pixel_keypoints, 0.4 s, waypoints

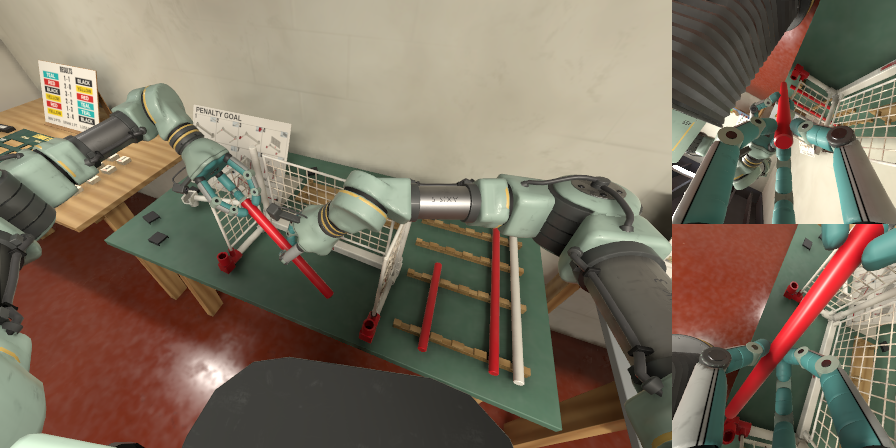R -92 43 582, -57 32 76, 47 -63 62, 11, tips 0 -26 146, 4 5 146, -8 4 143. L -178 -38 559, 65 74 18, -25 -1 97, 19, tips 0 17 147, 15 -9 148, -16 -9 147. Base. Head 8 46. Camera 715, 0 -69 -72

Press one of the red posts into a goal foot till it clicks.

R486503500453534506459524494t500507497i495495496m503498498 L368401500412471484411471517t500479489i474515482m524513485 B500500500
